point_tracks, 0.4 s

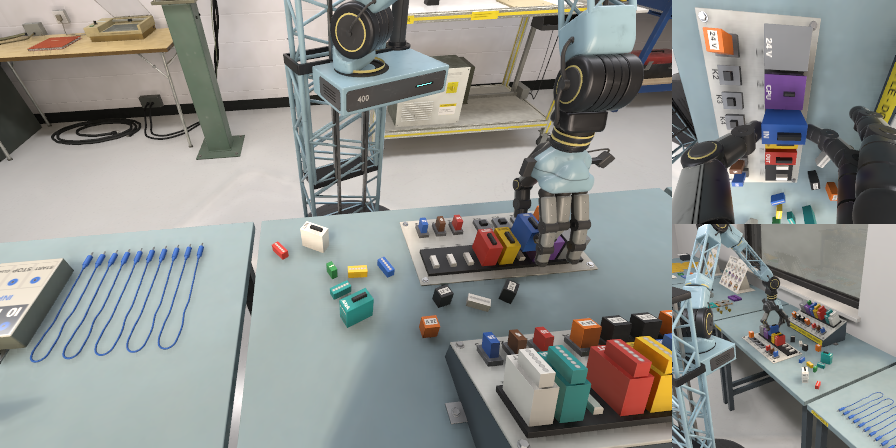R 402 -3 688, 3 76 65, 9 65 -76, 51, tips 0 -38 175, 30 94 177, 0 36 177, -30 94 176. Camera 585, -3 -73 -68
0: (553.5, 171.5, 0.610)
1: (521.5, 211.0, 0.715)
2: (540.0, 233.2, 0.661)
3: (0.000, -0.038, 0.175)
4: (0.030, 0.094, 0.177)
5: (0.000, 0.036, 0.177)
6: (-0.030, 0.094, 0.176)

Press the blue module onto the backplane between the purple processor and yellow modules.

0: (548.4, 182.2, 0.626)
1: (519.7, 221.5, 0.725)
2: (533.8, 239.1, 0.683)
3: (0.000, -0.010, 0.167)
4: (0.030, 0.095, 0.176)
5: (0.000, -0.006, 0.161)
